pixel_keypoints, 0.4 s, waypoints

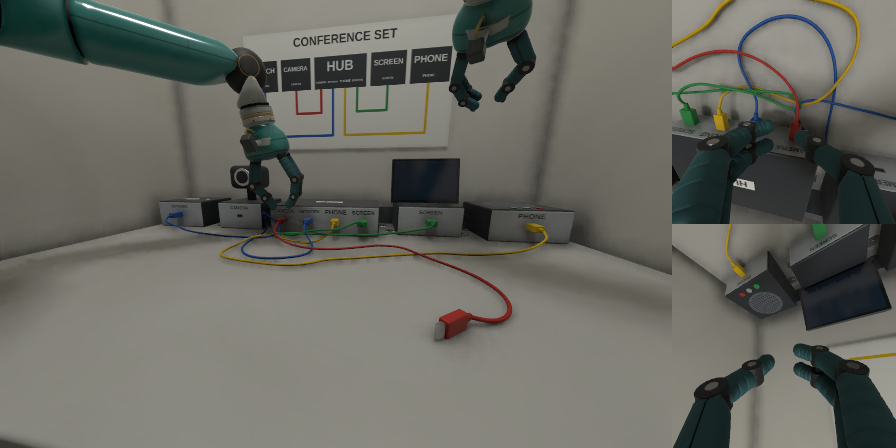R 264 -224 390, 48 48 73, -79 -13 60, 20, tips 0 -19 145, 12 18 147, -12 18 147. L -115 -48 470, 19 93 32, -97 13 19, 22, tips 0 20 145, 12 -19 146, -12 -19 146. Base. Head 28 12. Camera 983, 0 -98 -21

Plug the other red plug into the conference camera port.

R651187500665303496634311504t500500500i500500500m500500500 L445368383449474348474465394t500500500i500500500m500499500 B500500500
